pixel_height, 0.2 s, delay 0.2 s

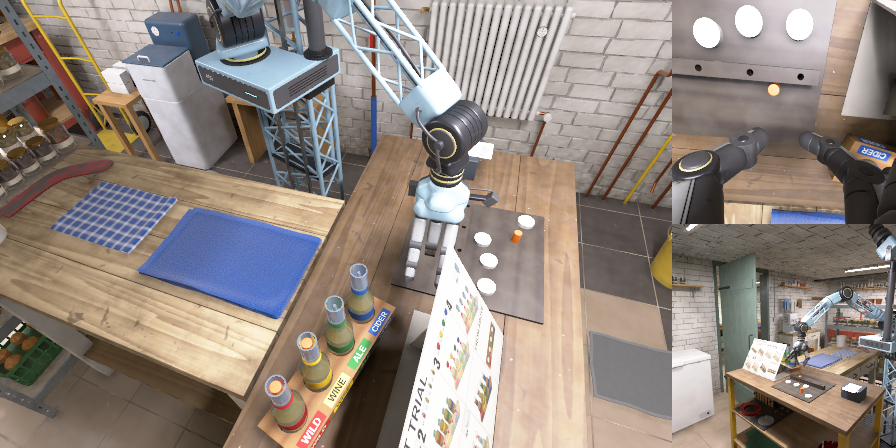R 166 643 527, -1 100 1, -32 0 -95, 33, tips 0 -29 176, 30 125 157, 0 27 178, -30 122 160. Base. Camera 776, -6 74 67, 100 8 0

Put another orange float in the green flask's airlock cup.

R447249078499500499501t500500499i500500500m500501500r500504496 B500500500
